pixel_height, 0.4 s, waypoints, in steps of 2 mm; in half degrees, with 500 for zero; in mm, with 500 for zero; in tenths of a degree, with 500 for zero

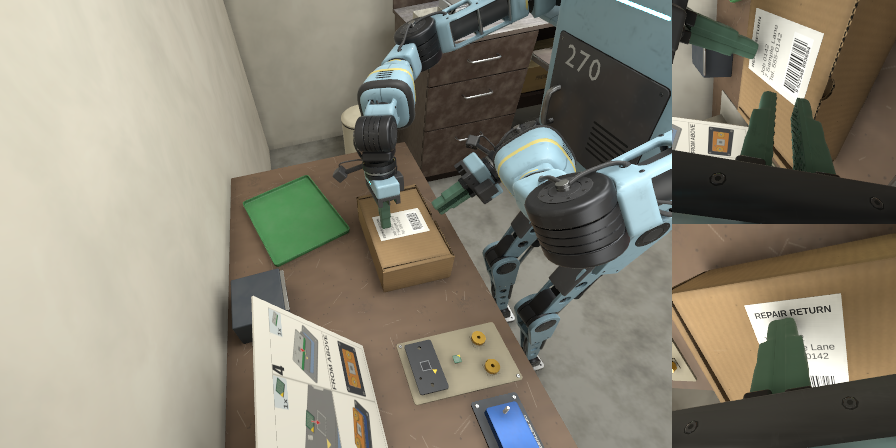R 44 604 545, 5 97 -26, -19 26 95, 0. L 167 579 559, -80 57 -17, 56 82 11, 14. Base. Camera 1505, -8 74 67, 99 11 0

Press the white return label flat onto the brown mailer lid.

R397217453 L449215466502499488500 B500500500
